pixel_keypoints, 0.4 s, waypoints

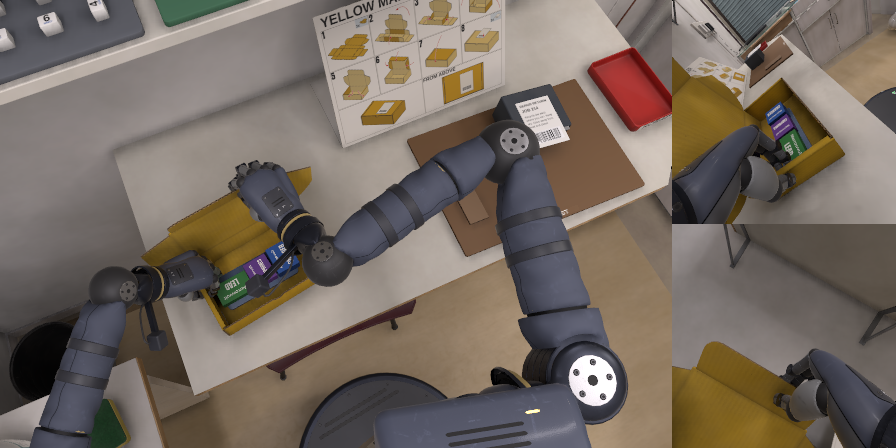R -158 -56 899, -46 -16 87, -42 -83 -37, 0, tips 16 40 124, 23 53 125, 4 53 124, -13 53 121, -27 56 110. L -251 130 1041, 0 34 94, -85 49 -18, 4, tips 15 -35 124, 23 -53 126, 4 -54 125, -13 -54 122, -28 -52 110. Base. Camera 1945, 0 -35 -94

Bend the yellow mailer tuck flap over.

R454510589409462535405452526t503533483i497481491m501493496r501494497l500495498 L355575505366604505374596504t505463481i496519491m500507497r501506497l502503499
